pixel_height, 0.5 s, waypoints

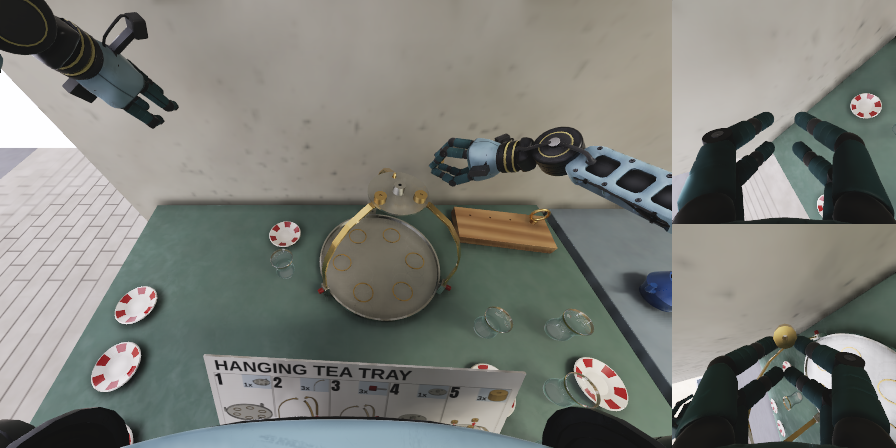R 248 388 484, -63 55 55, 47 83 -30, 16, tips 18 -15 131, 19 18 131, -19 8 128, -19 -8 128. L -327 226 450, 0 77 64, 71 45 -54, 21, tips 19 18 131, 19 -18 131, -19 -18 131, -19 18 131. Base. Head 0 52. Camera 635, 0 79 61, 100 0 0

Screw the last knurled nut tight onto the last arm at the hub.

R430107360526558560486t500502500i500496499m500506502r500494502 L156103409500500500501t500500500i500499500m500499500r500500500 B500501500 E500502
